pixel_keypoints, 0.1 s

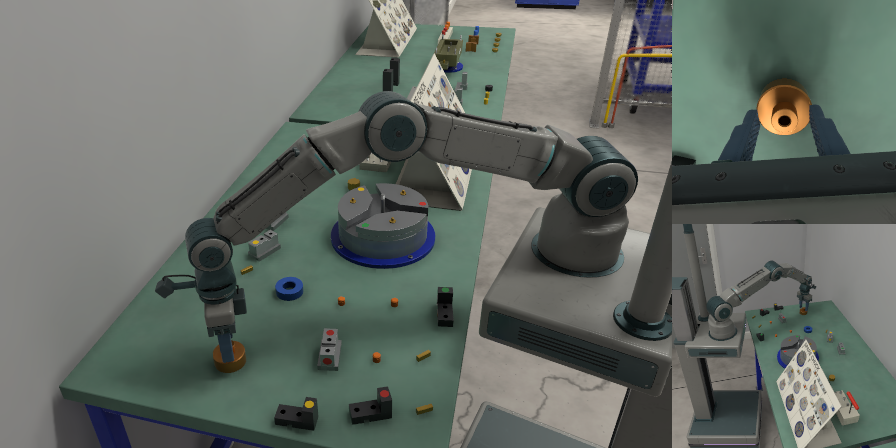R -200 220 1122, 4 83 55, -19 -53 82, 50. Base. Camera 1679, -4 -84 -55

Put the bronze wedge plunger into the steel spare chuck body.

R382605503392700503390661503
